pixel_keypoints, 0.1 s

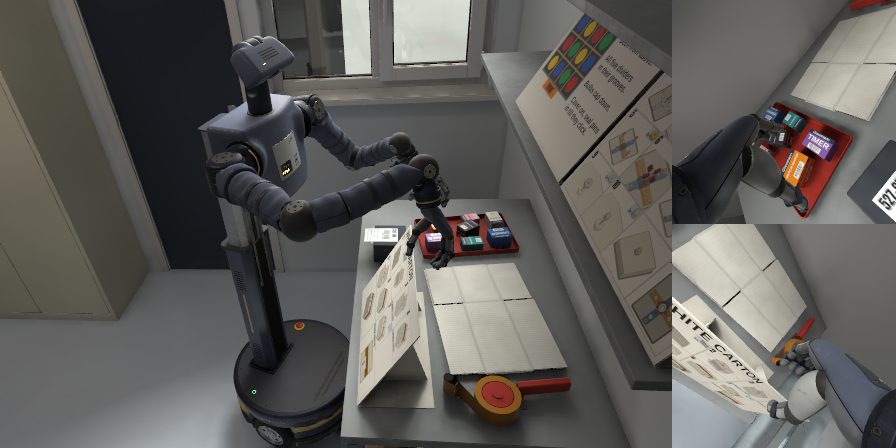R 215 81 1221, -42 88 22, 91 38 18, 55, tips 15 12 124, 21 82 125, 4 83 125, -12 83 122, -28 84 109. L 315 -81 1691, 8 82 57, -90 -19 39, 96, tips 15 12 123, 21 -106 124, 4 -106 125, -13 -107 122, -28 -104 102. Base. Camera 1095, -8 -82 -57

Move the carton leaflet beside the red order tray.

R607486502571542500600559501t500499500i500500500m500500500r500500500 L591418500
